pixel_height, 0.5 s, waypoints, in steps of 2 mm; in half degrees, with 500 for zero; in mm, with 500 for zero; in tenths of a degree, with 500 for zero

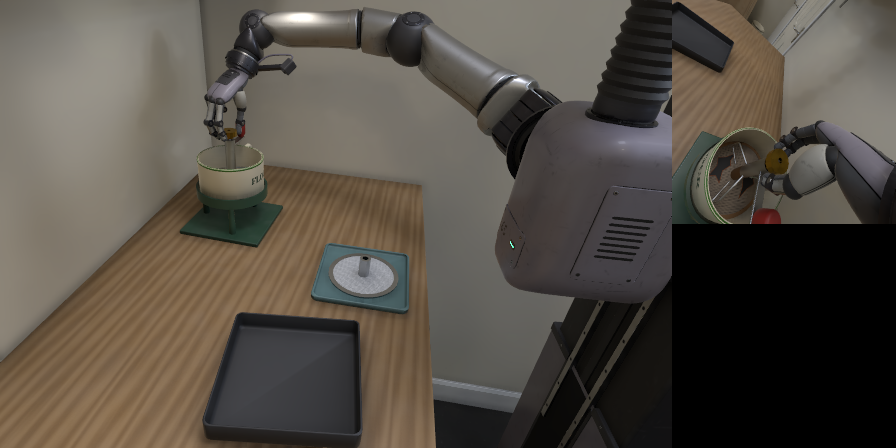R -189 295 803, 1 100 1, -61 1 -79, 30, tips 12 17 105, 21 60 105, 5 60 106, -9 36 47. Base. Camera 1359, 4 52 85, 100 -7 0

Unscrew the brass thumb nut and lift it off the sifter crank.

R229132531501640501505t500498500i500503500m500503500r500499503 B500500500
